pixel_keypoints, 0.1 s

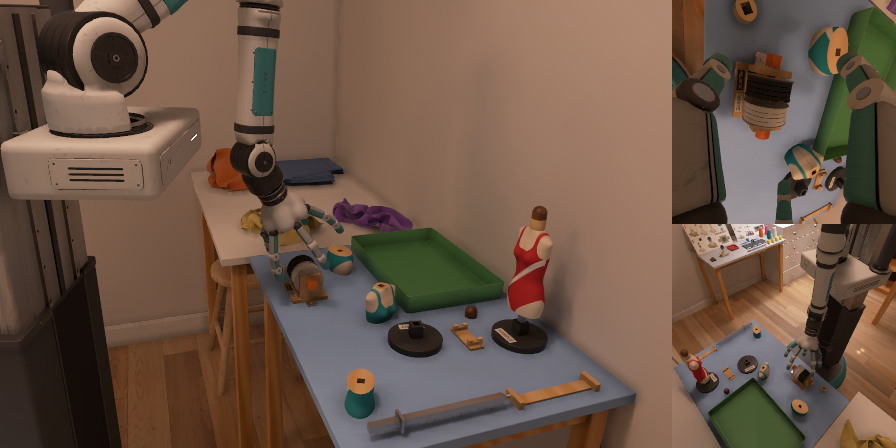R -73 50 1215, 35 71 61, 89 -5 -45, 158, tips 0 -88 147, 84 -28 147, 52 72 147, -52 72 147, -84 -28 147. Base. Camera 615, 2 -93 -36

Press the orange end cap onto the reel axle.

R441467515436525517496532494t500498500i500500500m501501500r499501500l500500500 B500500500
